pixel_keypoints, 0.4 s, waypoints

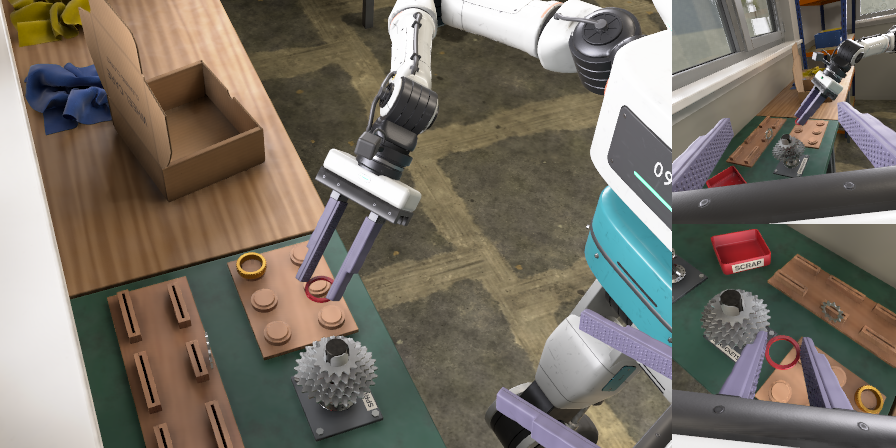R -20 77 1259, -44 89 14, -78 -46 42, 41. L 212 136 930, -71 -41 58, 70 -49 52, 128. Camera 1099, 0 -69 -73

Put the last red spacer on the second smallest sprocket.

R527513441519662438478638432 L824801500
